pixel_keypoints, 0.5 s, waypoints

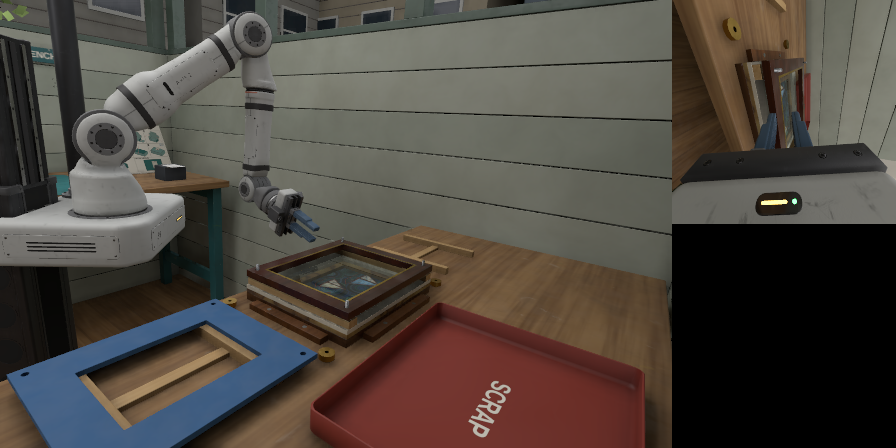R -59 21 931, 71 52 -47, 31 -84 -45, 21. Base. Camera 351, 5 -96 -26

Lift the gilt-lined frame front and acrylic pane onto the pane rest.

R419522466453554445454528452 B500500500
